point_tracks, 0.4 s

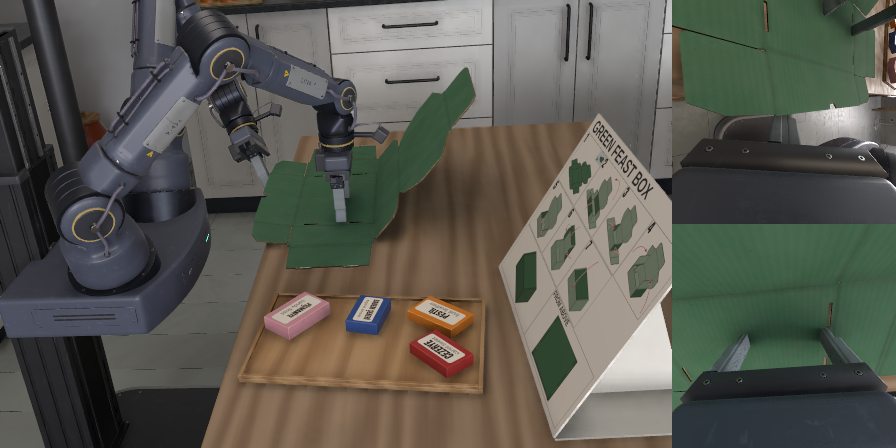R 14 -41 1613, 9 89 44, -7 45 -89, 100. L -151 -90 1772, 41 88 -23, -23 -15 -96, 0. Base. Camera 699, -8 -89 -45
0: (336.7, 146.3, 1.560)
1: (343.6, 190.0, 1.667)
2: (339.9, 215.8, 1.560)
10: (245.0, 135.1, 1.800)
11: (264.8, 181.1, 1.762)
12: (267.6, 182.8, 1.782)
base: (0.000, 0.000, 0.000)

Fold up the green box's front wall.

0: (337.2, 150.6, 1.563)
1: (343.7, 193.9, 1.670)
2: (340.2, 220.0, 1.563)
10: (255.8, 112.4, 1.745)
11: (271.5, 164.8, 1.729)
12: (273.7, 165.4, 1.749)
